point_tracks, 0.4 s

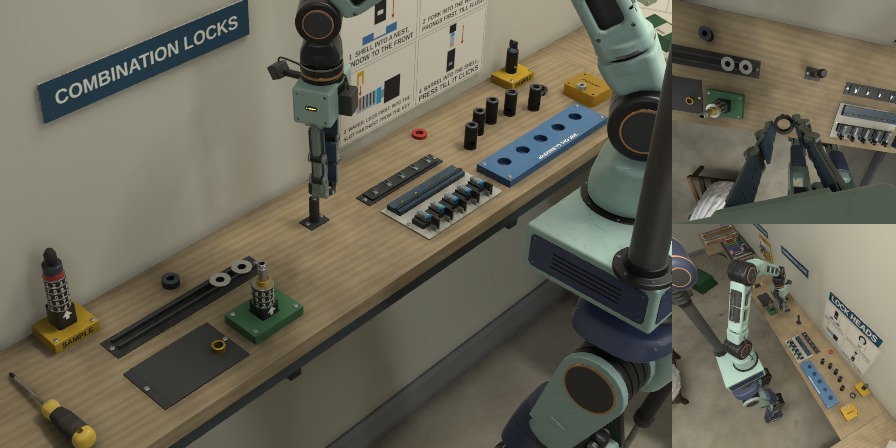R -17 -73 1727, 2 80 60, 34 -57 75, 33. Base. Camera 1154, 0 -80 -60
0: (322.2, 110.3, 1.654)
1: (318.4, 185.5, 1.707)
2: (330.0, 167.2, 1.746)
base: (0.000, 0.000, 0.000)

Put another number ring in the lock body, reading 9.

0: (277.7, 139.6, 1.589)
1: (274.7, 216.0, 1.643)
2: (287.1, 197.7, 1.680)
